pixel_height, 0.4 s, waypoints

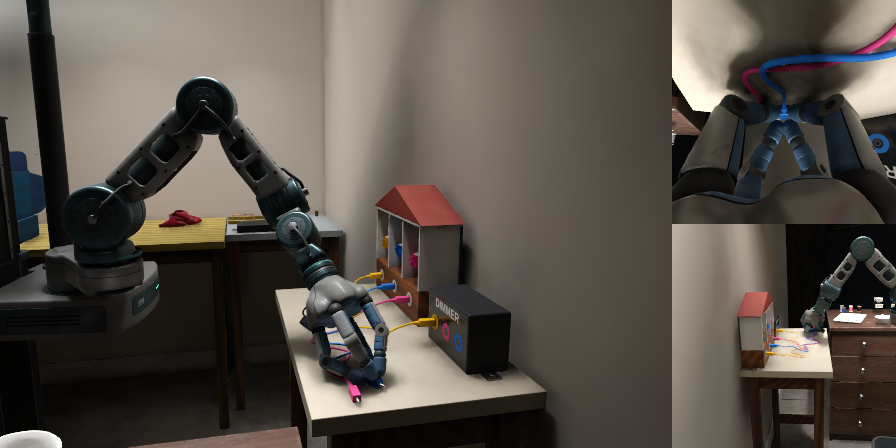R 52 347 701, 45 70 -55, 86 -50 7, 11, tips 0 -20 156, 20 0 156, 0 10 159, -12 0 158. Base. Camera 371, 0 17 99, 100 0 0

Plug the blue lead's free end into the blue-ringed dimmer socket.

R370364031500497500489t500516491i475500486m500470478r529500479 B500500500
